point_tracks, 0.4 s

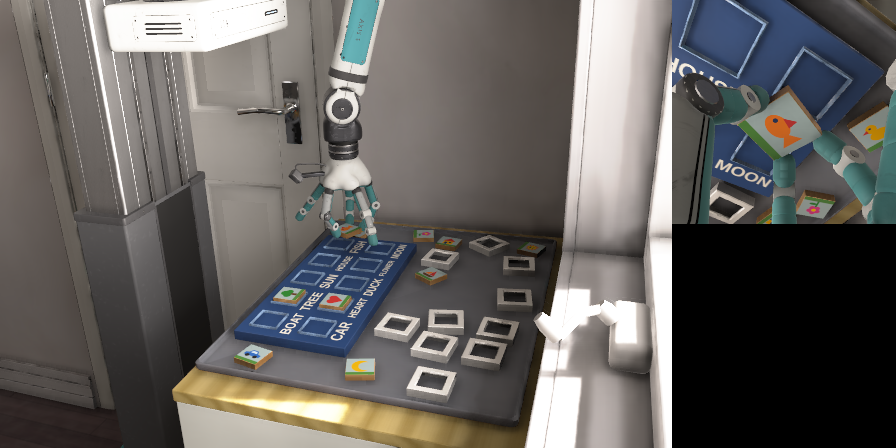R 23 4 1423, 5 93 37, 69 -30 65, 46, tips 0 -31 147, 105 -34 136, 18 26 147, -18 25 146, -99 -32 140. Camera 612, -6 -93 -37
0: (343.5, 169.0, 1.378)
1: (335.1, 229.8, 1.401)
2: (357.0, 220.1, 1.444)
3: (0.000, -0.031, 0.147)
4: (0.105, -0.034, 0.136)
5: (0.018, 0.026, 0.147)
6: (-0.018, 0.025, 0.146)
7: (-0.099, -0.032, 0.140)

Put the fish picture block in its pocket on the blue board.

0: (334.1, 172.8, 1.405)
1: (332.7, 232.0, 1.428)
2: (341.9, 222.9, 1.472)
3: (0.000, -0.025, 0.145)
5: (0.018, 0.021, 0.145)
6: (-0.019, 0.021, 0.145)
